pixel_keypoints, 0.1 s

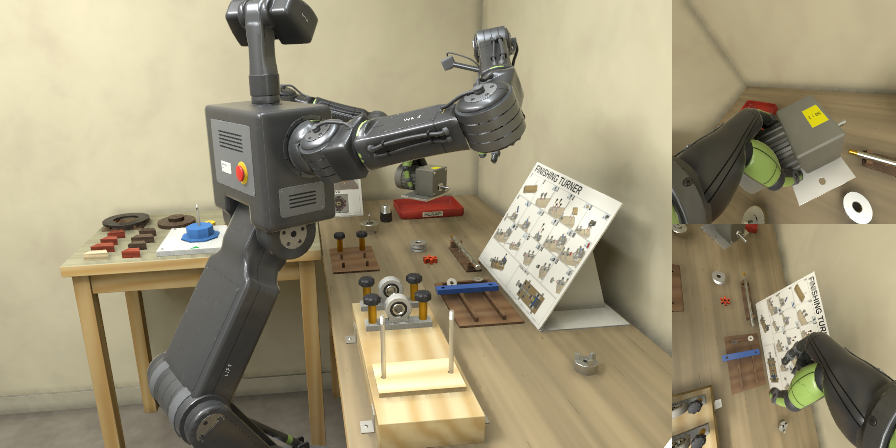R 322 -147 1234, -17 98 3, 61 9 78, 26, tips 15 18 124, 15 75 126, 7 44 74, -10 40 66, -22 39 60. L 250 -127 1780, 25 96 8, -69 24 -68, 62, tips 17 -9 125, 19 -88 125, 3 -84 125, -13 -82 122, -28 -105 102. Base. Camera 1407, -5 -95 -29

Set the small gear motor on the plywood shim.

R661310499646391499655397499t500500500i500500500m500500500r500500500l500500500 L570366492571427495587422485t502455488i501524498m501511498r500505499l500503502 B500500500
